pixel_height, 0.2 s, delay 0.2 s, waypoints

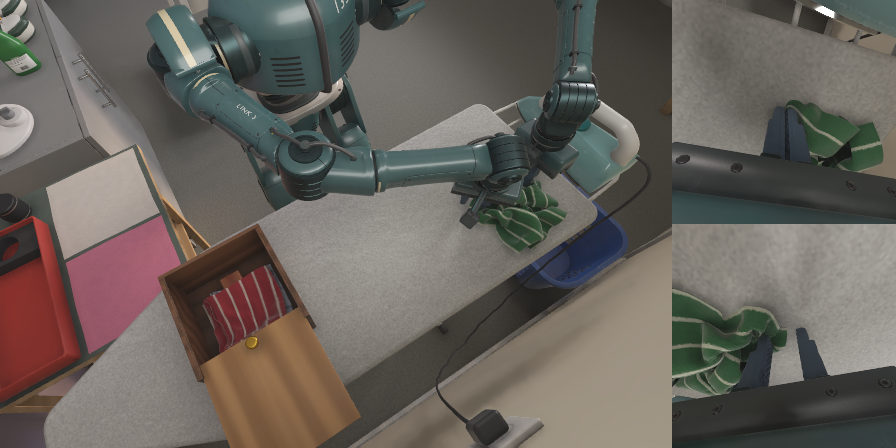R 247 673 378, 8 97 21, -95 1 32, 29. L 366 680 434, 4 100 -5, 53 -7 -85, 2. Base. Camera 813, -5 90 44, 100 6 0

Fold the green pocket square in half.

R473201133500501501500 L524178129502500501498 B500500500
